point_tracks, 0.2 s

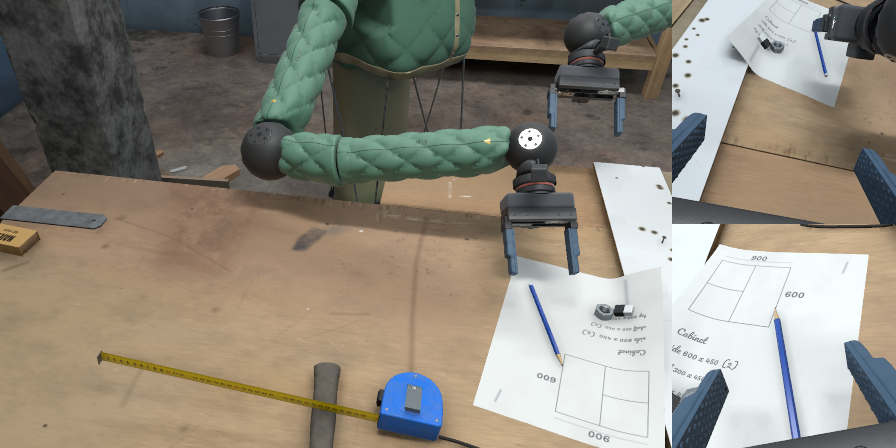R 336 70 950, 1 96 -27, -100 1 0, 87. L 479 -187 1128, -14 94 -30, -98 -10 15, 110. Camera 732, -1 -79 -62
0: (534.7, 195.8, 0.983)
1: (575.2, 265.9, 0.950)
2: (509.2, 266.4, 0.950)
10: (585.2, 71.7, 1.163)
11: (549.2, 123.1, 1.137)
12: (619.8, 128.3, 1.118)

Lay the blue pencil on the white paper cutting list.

0: (534.3, 172.5, 0.984)
1: (581.7, 241.7, 0.951)
2: (501.5, 242.3, 0.951)
10: (585.2, 71.8, 1.163)
11: (549.1, 123.3, 1.137)
12: (619.9, 128.5, 1.118)
